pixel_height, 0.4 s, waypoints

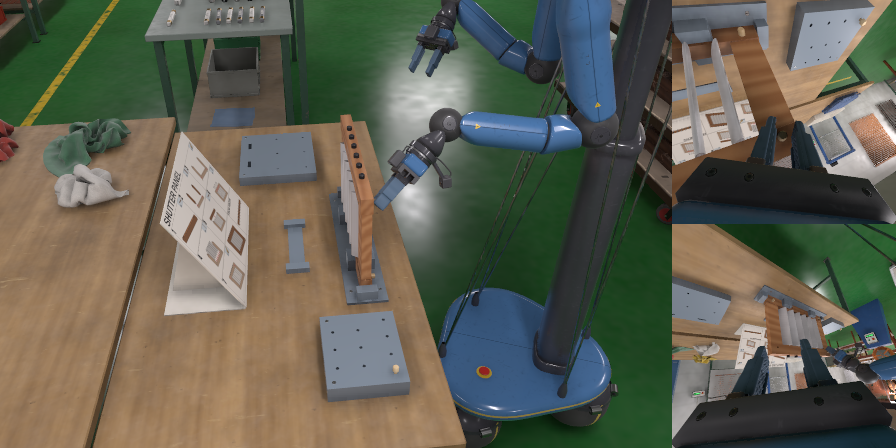R 232 640 1634, -45 68 -58, 79 0 -61, 45. L 84 732 1089, -66 62 -42, 8 -49 -87, 24. Base. Camera 982, -1 59 81, 100 2 0

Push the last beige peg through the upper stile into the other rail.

R420068341 L391197260497502495506 B500500500
